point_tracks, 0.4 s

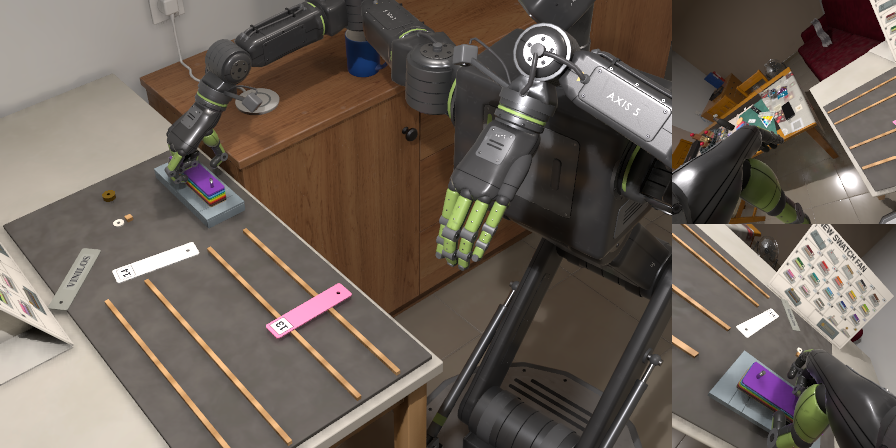R -253 -90 1727, 6 74 67, -79 44 -42, 31, tips 16 15 107, 16 78 108, 6 44 74, -10 40 66, -22 39 59. L 170 3 1136, 6 75 65, 67 -51 53, 96, tips 15 12 123, 21 -106 124, 4 -106 125, -13 -107 122, -28 -104 102. Base. Camera 1945, -6 -75 -65
0: (188.1, 122.2, 1.647)
1: (210.4, 169.0, 1.738)
2: (187.0, 180.5, 1.716)
3: (0.016, 0.015, 0.107)
4: (0.016, 0.078, 0.108)
5: (0.006, 0.044, 0.074)
6: (-0.010, 0.040, 0.066)
7: (-0.022, 0.039, 0.059)
10: (478.3, 146.0, 1.058)
11: (501.8, 201.6, 1.167)
12: (445.4, 250.5, 1.105)
13: (0.015, 0.012, 0.123)
14: (0.021, -0.106, 0.124)
15: (0.004, -0.106, 0.125)
16: (-0.013, -0.107, 0.122)
17: (-0.028, -0.104, 0.102)
base: (0.000, 0.000, 0.000)

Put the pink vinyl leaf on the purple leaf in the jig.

0: (194.8, 121.7, 1.620)
1: (216.0, 168.9, 1.713)
2: (194.0, 181.9, 1.688)
3: (0.016, 0.015, 0.108)
4: (0.016, 0.079, 0.107)
7: (-0.021, 0.039, 0.059)
10: (478.6, 145.7, 1.058)
11: (502.0, 201.4, 1.167)
12: (445.6, 250.2, 1.106)
